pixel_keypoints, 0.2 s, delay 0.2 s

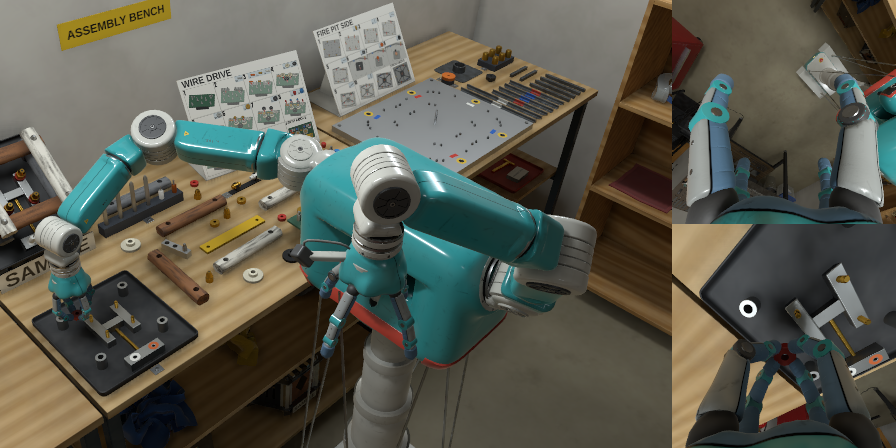R -569 193 1567, -6 78 62, 79 42 -45, 17, tips 0 -14 123, 15 0 122, 0 17 123, -15 0 122. L 40 124 924, -7 79 61, -73 -46 51, 126, tips 0 73 123, 73 0 123, 0 -73 123, -73 0 123. Base. Camera 1240, 6 -79 -62

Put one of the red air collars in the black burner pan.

R228600505235655503241662507t500517490i476500485m499475485r524500485 L539535500 B500500500
